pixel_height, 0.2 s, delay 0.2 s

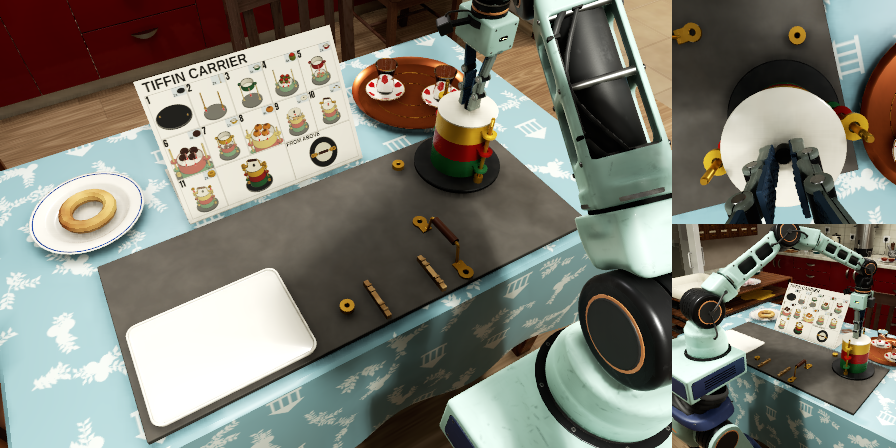R 257 632 869, 0 100 1, -47 -1 88, 14. Base. Camera 829, -2 76 65, 100 2 0

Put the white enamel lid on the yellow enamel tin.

R469096196500500500515 B500500500
